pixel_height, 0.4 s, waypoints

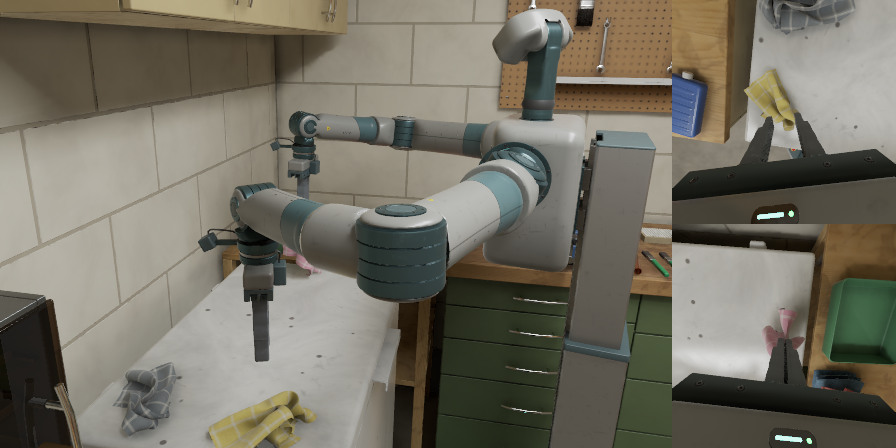R -95 467 1577, -3 100 2, 31 -1 95, 2. L -127 504 868, 0 100 0, -10 0 99, 39. Base. Camera 665, 0 30 95, 100 -1 0

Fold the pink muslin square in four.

R302211198500500500502 L261346161 B500500500
